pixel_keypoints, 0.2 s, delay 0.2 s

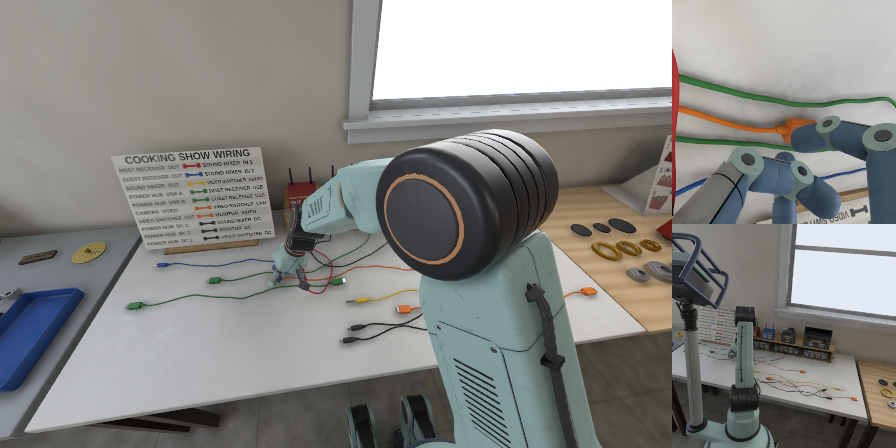R -159 155 659, -39 64 66, -92 -30 -26, 22, tips 0 28 101, 12 7 133, -12 8 133. Base. Head -8 45. Camera 596, 0 -71 -71

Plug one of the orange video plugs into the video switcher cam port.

R459545510453580507443576511t500499498i501500499m500501500 B500500500 E500500
